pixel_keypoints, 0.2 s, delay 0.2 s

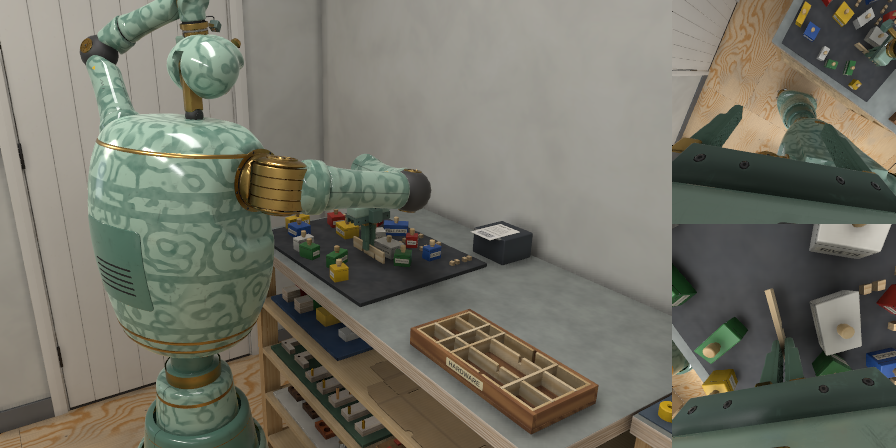R 88 57 1651, 2 94 35, 86 -19 47, 5. L -337 -355 1546, 7 91 41, 77 21 -60, 110. Base. Camera 680, -1 -94 -34

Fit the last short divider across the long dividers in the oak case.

R531442490528507492534505489 L360218500 B500500500
